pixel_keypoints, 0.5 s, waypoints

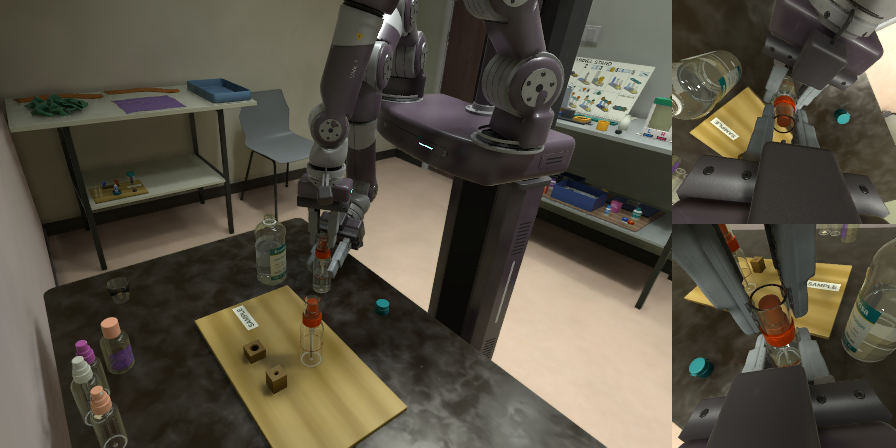R -28 87 840, -39 76 -52, -91 -23 34, 36. L -25 27 808, -5 88 47, 98 14 -14, 25. Base. Camera 537, 4 -88 -48

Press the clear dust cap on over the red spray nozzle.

R507496499496568501474558498 L489443507496528507477524506 B500500500
